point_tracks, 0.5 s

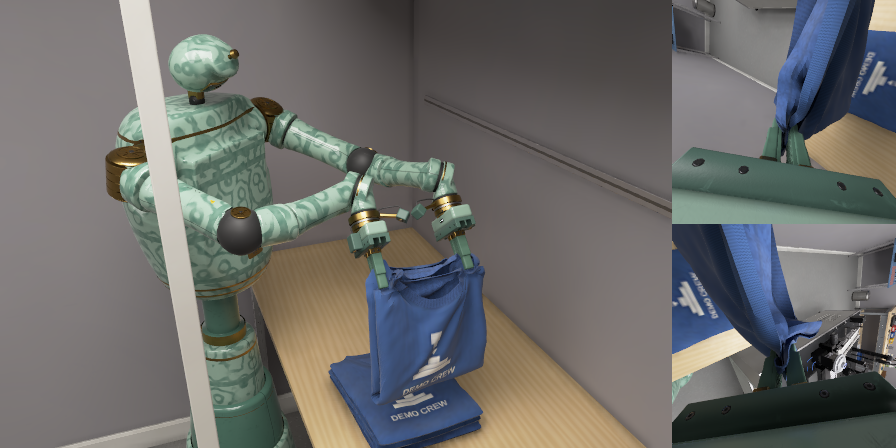R 94 125 1293, 23 94 -25, 25 -31 -92, 8. L 284 89 1353, 26 94 -24, -25 30 92, 8. Base. Camera 1072, -4 -91 -41
0: (366.1, 228.5, 1.323)
1: (378.0, 284.0, 1.305)
2: (382.2, 281.1, 1.280)
10: (448.4, 212.4, 1.382)
11: (462.0, 265.1, 1.366)
12: (467.7, 262.0, 1.340)
base: (0.000, 0.000, 0.000)

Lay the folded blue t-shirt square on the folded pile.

0: (366.5, 247.1, 1.341)
1: (378.4, 302.0, 1.322)
2: (382.1, 299.7, 1.299)
10: (447.8, 230.5, 1.400)
11: (461.7, 282.6, 1.382)
12: (466.5, 280.2, 1.360)
base: (0.000, 0.000, -0.001)
